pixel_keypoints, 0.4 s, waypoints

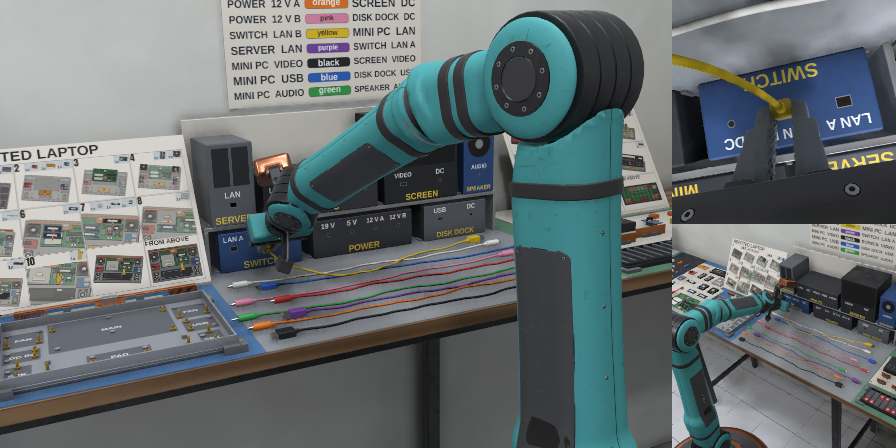R -132 41 1328, -31 36 88, -92 13 -38, 14. Camera 415, -4 -97 -24

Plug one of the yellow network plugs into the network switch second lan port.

R447497502437529500426532504
